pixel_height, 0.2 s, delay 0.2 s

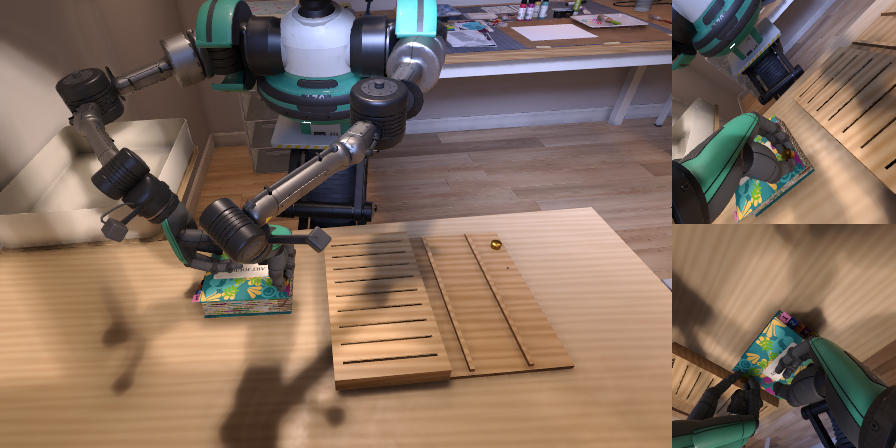R -189 487 508, 93 35 4, -35 93 -2, 11, tips 15 34 125, 23 60 125, 6 60 125, -10 40 66, -21 39 60. L -108 508 472, 0 100 0, -11 0 -99, 12, tips 16 -33 125, 24 -59 125, 6 -60 125, -10 -43 56, -22 -42 51. Base. Camera 570, -2 64 77, 100 3 0

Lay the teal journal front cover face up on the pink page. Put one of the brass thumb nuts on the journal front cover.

R236256077501500499503t500500500m500505501r500500500l500500500 L281276063500493499502t500502500i500498500m500498500r500500500l500500500 B500500500
